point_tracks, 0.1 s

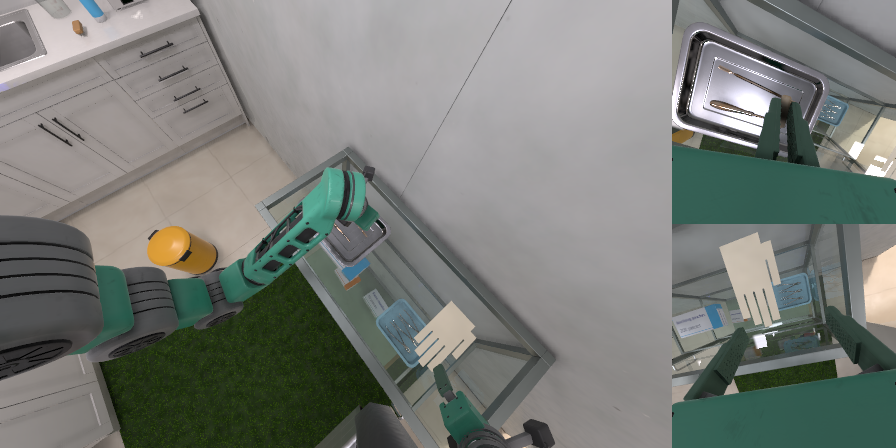R 250 348 450, 27 14 95, 61 74 -28, 104. L 68 -28 610, 25 9 96, 73 64 -25, 10. Base. Camera 1664, 0 -36 -93
0: (480.5, 444.1, 0.335)
1: (436.7, 367.9, 0.467)
2: (484.1, 427.2, 0.432)
10: (352.1, 205.7, 0.494)
11: (364.3, 216.2, 0.606)
12: (355.9, 209.2, 0.613)
base: (0.000, 0.000, 0.000)

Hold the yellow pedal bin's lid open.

0: (480.4, 444.0, 0.335)
1: (436.8, 367.9, 0.467)
2: (484.3, 427.3, 0.432)
10: (331.7, 200.3, 0.487)
11: (346.7, 213.3, 0.599)
12: (341.8, 207.9, 0.604)
